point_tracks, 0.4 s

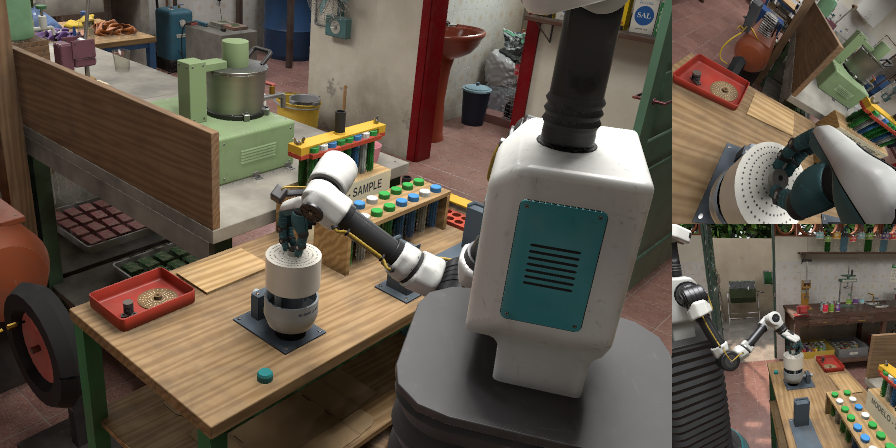R -84 47 1443, -7 89 44, -52 -41 75, 16, tips 14 31 124, 24 62 125, 6 63 125, -10 43 56, -22 42 51. Base. Camera 881, 6 -90 -43
0: (295.6, 192.1, 1.389)
1: (297.5, 250.4, 1.429)
2: (288.8, 242.6, 1.456)
3: (0.014, 0.031, 0.124)
4: (0.024, 0.062, 0.125)
5: (0.006, 0.063, 0.125)
6: (-0.010, 0.043, 0.056)
7: (-0.022, 0.042, 0.051)
base: (0.000, 0.000, 0.000)

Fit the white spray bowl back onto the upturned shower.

0: (295.2, 196.9, 1.393)
1: (295.3, 253.3, 1.439)
2: (290.2, 248.6, 1.455)
3: (0.017, 0.053, 0.117)
4: (0.022, 0.051, 0.122)
5: (0.005, 0.054, 0.121)
6: (-0.010, 0.042, 0.056)
7: (-0.021, 0.042, 0.051)
